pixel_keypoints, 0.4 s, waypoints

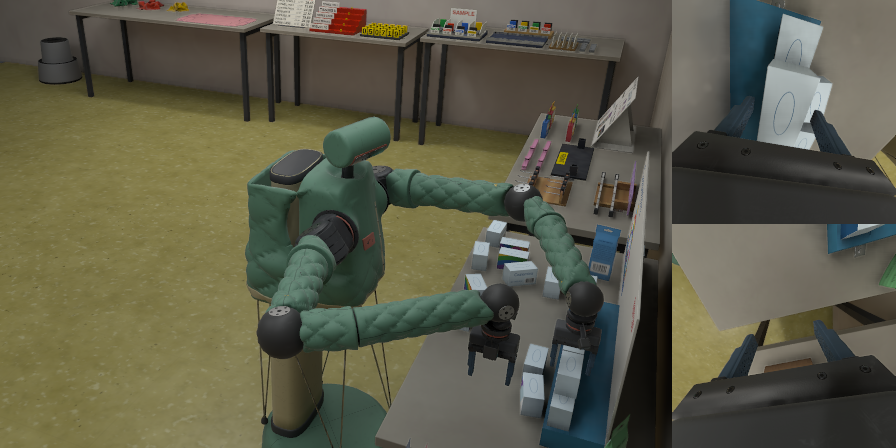R 373 366 1678, -1 89 46, 92 19 -35, 80. L 617 372 1815, -1 89 46, -92 -19 34, 80. Base. Camera 1334, 1 -89 -46

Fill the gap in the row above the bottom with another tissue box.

R657662500 L738609513711660510749673510 B500500500
